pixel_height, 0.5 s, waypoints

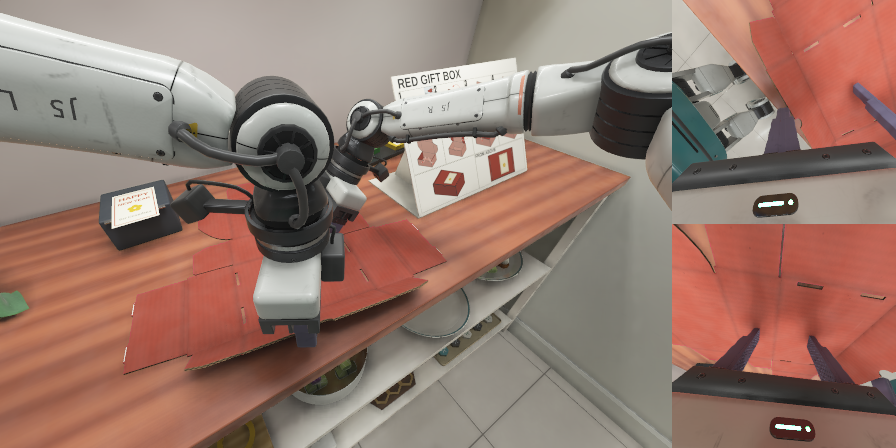R -73 374 377, -50 84 -20, 38 0 -92, 89. L -37 330 177, 0 100 -1, -2 1 100, 0. Base. Camera 393, 0 64 77, 100 0 0

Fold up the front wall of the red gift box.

R298253006501499499501 L313359041502500500500 B500500500
